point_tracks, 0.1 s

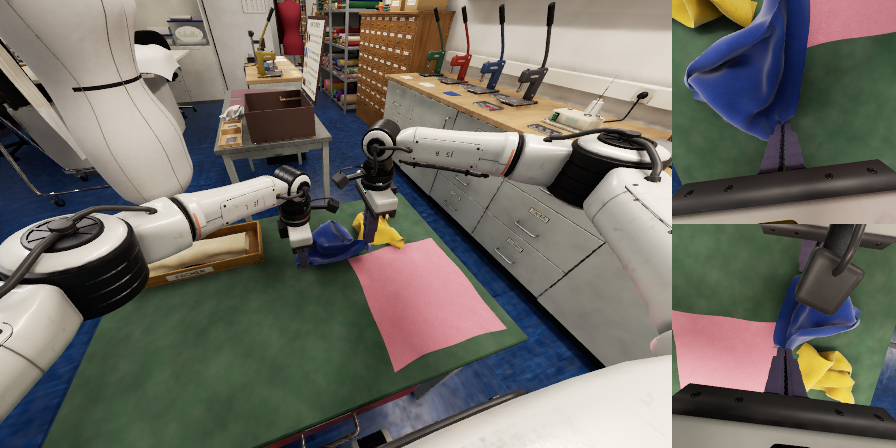R 86 34 591, 0 73 69, -24 -66 71, 2. L -90 105 627, 0 72 70, 26 67 -69, 4. Base. Head -17 43. Camera 1298, 0 -73 -68
0: (372.5, 199.5, 0.509)
1: (369.0, 238.8, 0.583)
2: (366.1, 233.0, 0.599)
10: (298.0, 230.8, 0.544)
11: (303.6, 264.0, 0.619)
12: (302.2, 257.2, 0.636)
base: (0.000, 0.000, 0.000)
head: (-0.301, 0.752)

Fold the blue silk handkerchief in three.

0: (372.4, 199.5, 0.509)
1: (369.1, 239.3, 0.582)
2: (365.8, 232.5, 0.600)
10: (297.9, 232.0, 0.546)
11: (303.4, 265.3, 0.621)
12: (301.9, 257.7, 0.639)
